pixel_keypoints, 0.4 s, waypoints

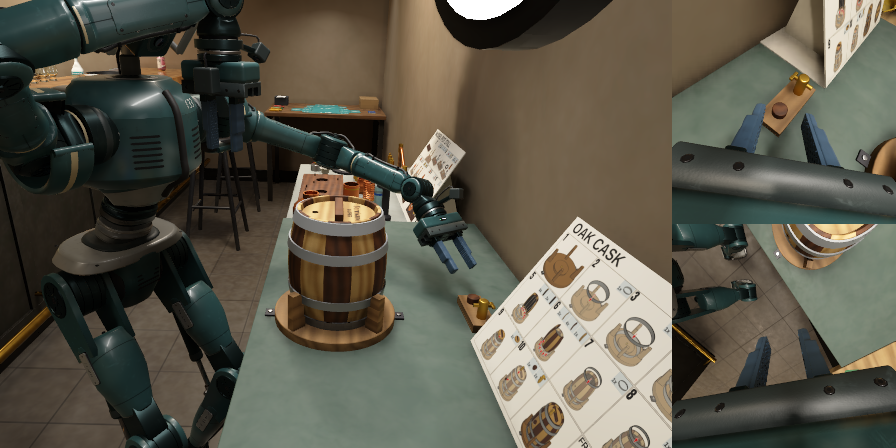R -176 -129 740, -3 93 37, 92 16 -34, 34. L 274 89 1025, 39 81 -44, -87 16 -48, 44. Base. Camera 531, 4 -93 -36

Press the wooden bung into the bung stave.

R384257500 L599506500615576499636568499
